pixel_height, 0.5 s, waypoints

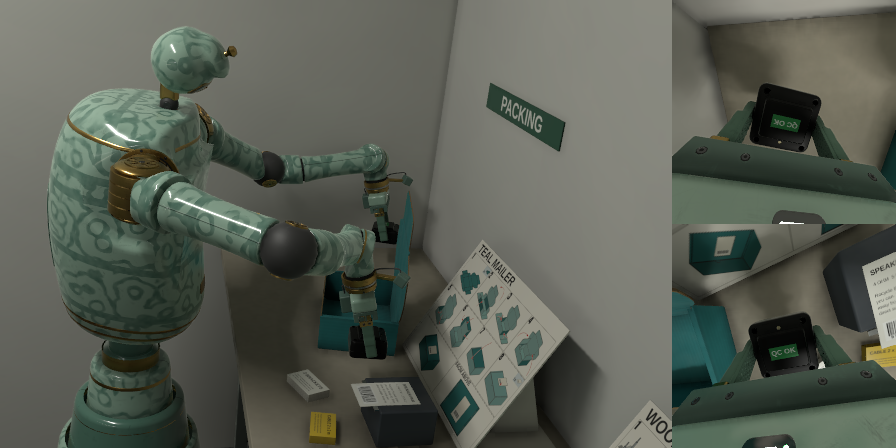R 144 770 1448, 25 97 2, 4 1 -100, 75. L 213 773 2102, 27 96 -3, -13 0 -99, 75. Base. Camera 869, 3 34 94, 100 -10 0

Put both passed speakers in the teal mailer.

R369328125500500500481 L384223121500500500481 B500500500
